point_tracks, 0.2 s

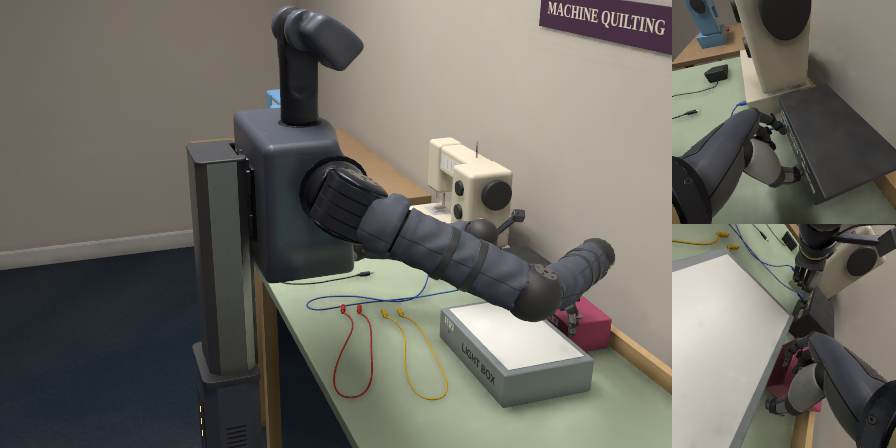R 484 209 1691, 12 91 39, -30 -34 89, 48, tips 15 4 124, 15 89 125, 6 44 74, -10 40 66, -21 39 60. L 398 126 1914, 49 75 45, 30 34 -89, 36, tips 21 -13 125, 19 -85 126, 6 -43 74, -10 -40 66, -21 -39 60. Base. Camera 894, -1 -93 -36
0: (558.5, 270.3, 1.644)
1: (568.1, 326.9, 1.661)
2: (550.7, 312.7, 1.722)
3: (0.015, 0.004, 0.124)
4: (0.015, 0.089, 0.125)
5: (0.006, 0.044, 0.074)
6: (-0.010, 0.040, 0.066)
7: (-0.021, 0.039, 0.060)
10: (478.1, 238.3, 1.860)
11: (503.6, 279.4, 1.889)
12: (492.5, 270.2, 1.939)
13: (0.021, -0.013, 0.125)
14: (0.019, -0.085, 0.126)
15: (0.006, -0.043, 0.074)
16: (-0.010, -0.040, 0.066)
17: (-0.021, -0.039, 0.060)
base: (0.000, 0.000, 0.000)

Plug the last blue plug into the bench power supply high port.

0: (556.4, 276.1, 1.648)
1: (566.0, 332.5, 1.665)
2: (548.7, 318.1, 1.726)
7: (-0.021, 0.039, 0.059)
10: (472.8, 232.2, 1.850)
11: (499.1, 274.0, 1.876)
12: (486.9, 263.8, 1.931)
13: (0.017, -0.007, 0.125)
14: (0.016, -0.089, 0.125)
15: (0.007, -0.043, 0.073)
16: (-0.010, -0.040, 0.065)
